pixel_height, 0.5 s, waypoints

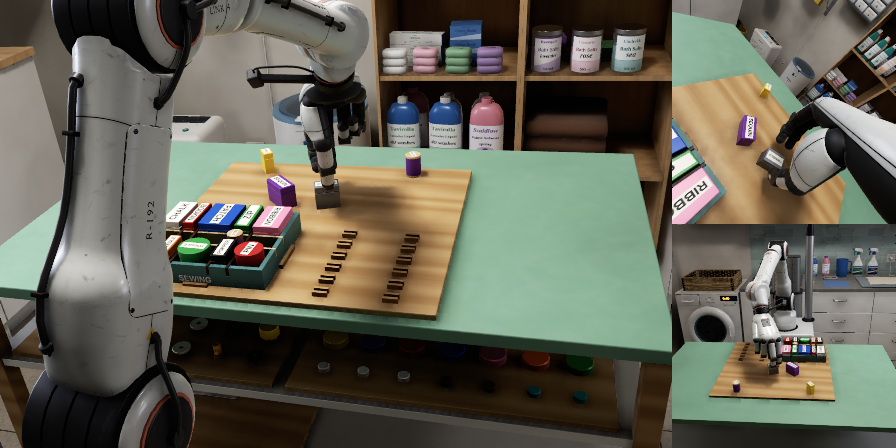R -58 481 1092, 1 100 0, -10 0 99, 47, tips 21 32 177, 34 101 178, 9 100 178, -14 57 93, -31 55 84. Base. Camera 559, -4 47 88, 100 8 0

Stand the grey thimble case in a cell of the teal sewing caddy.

R325177062501500500490t500506500i500495500m500494500r500500499l501500500 B500500500
